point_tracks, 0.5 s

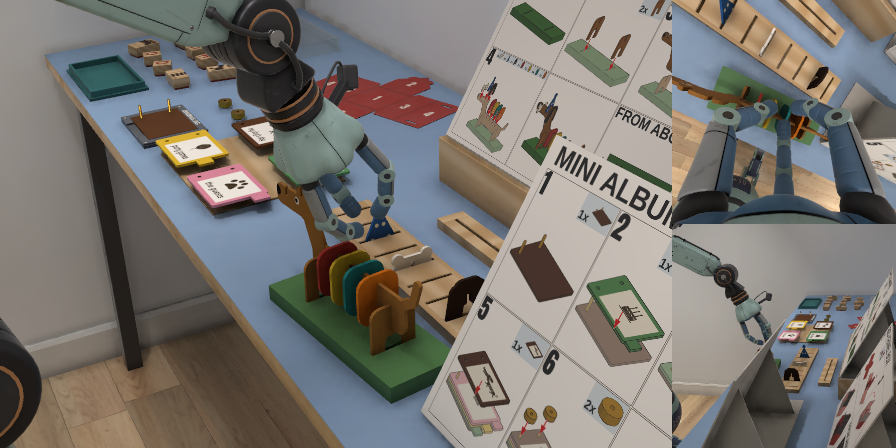R 26 -12 1062, 42 66 62, 51 39 -76, 19, tips 0 -17 146, 15 9 147, -15 9 147. Base. Camera 1429, -5 -88 -46
0: (310.1, 131.8, 0.987)
1: (349.7, 205.3, 1.077)
2: (369.1, 219.3, 1.047)
3: (0.000, -0.017, 0.146)
4: (0.015, 0.009, 0.147)
5: (-0.015, 0.009, 0.147)
base: (0.000, 0.000, 0.000)

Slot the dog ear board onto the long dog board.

0: (402.4, 160.3, 0.993)
1: (437.3, 234.8, 1.077)
2: (456.5, 249.4, 1.047)
4: (0.014, 0.009, 0.146)
5: (-0.015, 0.008, 0.147)
